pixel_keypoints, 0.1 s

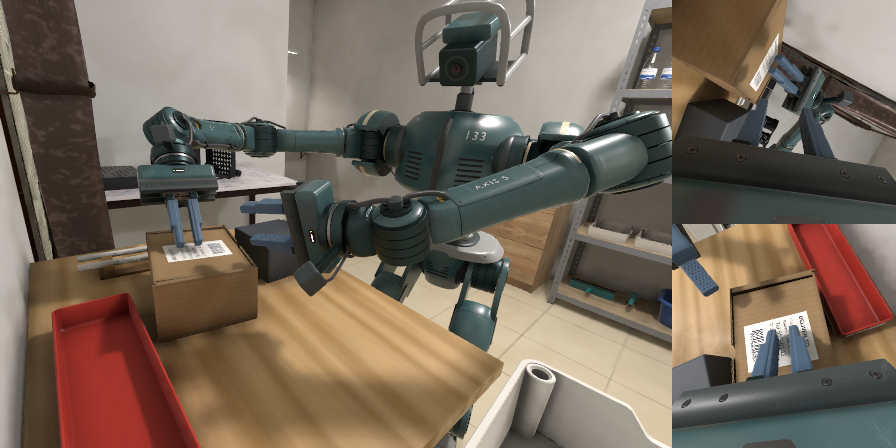R -226 21 491, 32 89 -33, -84 10 -54, 14. L -113 0 453, -89 -4 46, -17 -90 -41, 40. Base. Camera 296, 8 -95 -31

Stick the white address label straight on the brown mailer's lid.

R356419524380513526358517527 L497501481416466484427524484 B500500500
